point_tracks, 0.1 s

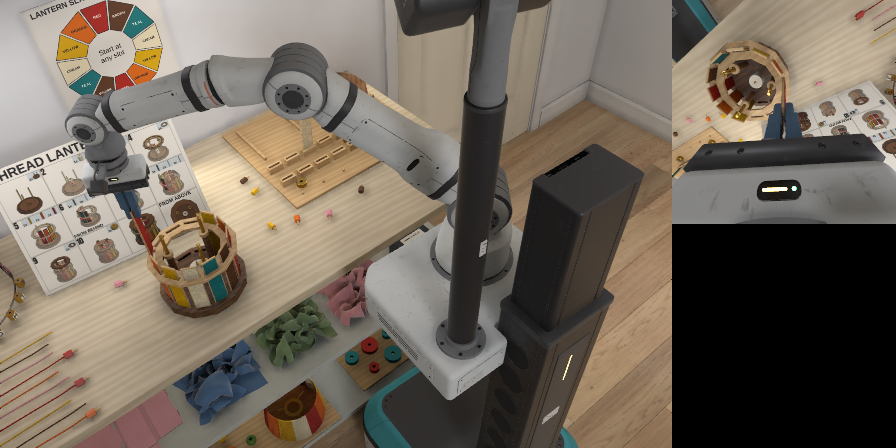R -403 -25 1233, 9 69 72, -98 18 -5, 4. Base. Camera 1092, -9 -69 -72
0: (111.0, 164.6, 1.147)
1: (138.0, 209.4, 1.234)
2: (126.0, 211.5, 1.232)
base: (0.000, 0.000, 0.000)

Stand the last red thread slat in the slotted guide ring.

0: (111.5, 166.0, 1.149)
1: (137.5, 210.7, 1.236)
2: (127.4, 212.5, 1.235)
